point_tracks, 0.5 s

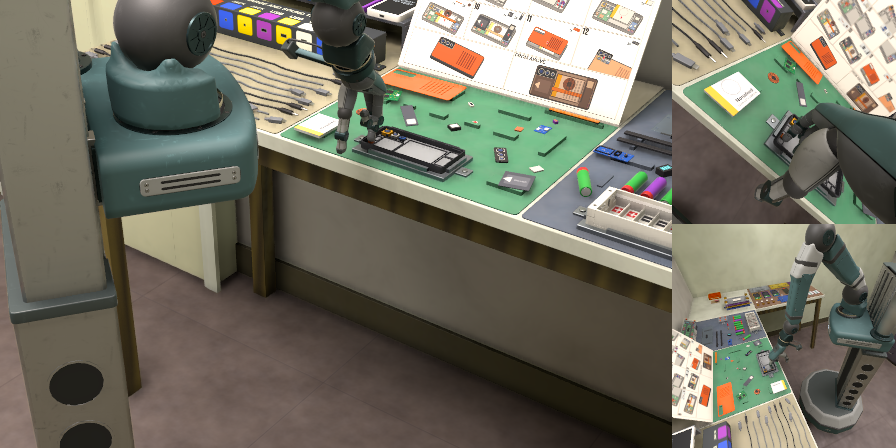R 35 -135 1646, -10 91 39, 56 -28 78, 48, tips 15 2 124, 15 87 126, 6 44 75. Base. Camera 767, 0 -86 -51
0: (365.3, 63.5, 1.598)
1: (345.0, 142.3, 1.619)
2: (368.7, 133.1, 1.672)
3: (0.015, 0.002, 0.124)
4: (0.015, 0.087, 0.126)
5: (0.006, 0.044, 0.075)
base: (0.000, 0.000, 0.000)

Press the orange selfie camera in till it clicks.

0: (366.2, 73.8, 1.608)
1: (343.3, 152.0, 1.621)
2: (368.7, 143.8, 1.680)
4: (0.016, 0.098, 0.125)
5: (0.006, 0.043, 0.075)
